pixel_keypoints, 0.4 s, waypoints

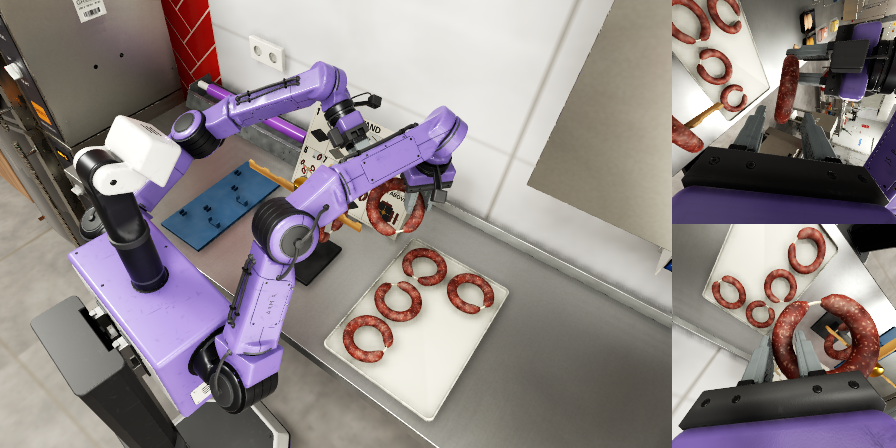R 178 -42 1005, -6 60 80, -98 14 -18, 32. L 74 -115 996, 46 89 5, 17 -3 -98, 50. Base. Camera 1104, 4 -66 -75

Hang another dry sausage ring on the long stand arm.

R594413499585469496576472502 L518376502548447498538452505 B500500500
